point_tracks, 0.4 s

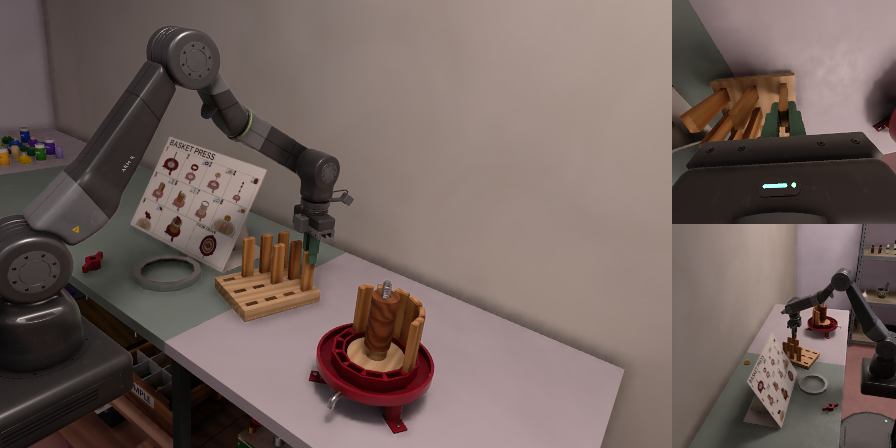R -64 81 1179, -11 92 38, 58 37 -72, 11. Base. Camera 643, 11 -92 -38
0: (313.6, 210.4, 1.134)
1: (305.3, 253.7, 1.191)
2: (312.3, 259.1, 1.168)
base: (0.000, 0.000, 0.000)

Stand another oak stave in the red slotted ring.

0: (314.4, 204.0, 1.127)
1: (307.2, 248.8, 1.180)
2: (311.8, 252.2, 1.165)
